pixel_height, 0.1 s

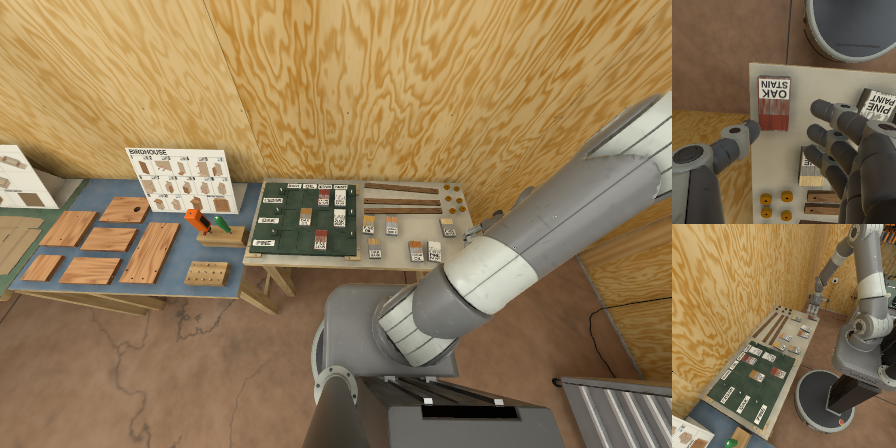R 556 789 359, -1 100 0, -100 -1 1, 54, tips 0 -40 176, 30 38 178, 0 37 178, -30 38 178. Base. Camera 879, 0 87 50, 100 0 0

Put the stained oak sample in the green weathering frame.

R482248073500499500501t500500500i500500500m500500500r500500500 B500500500
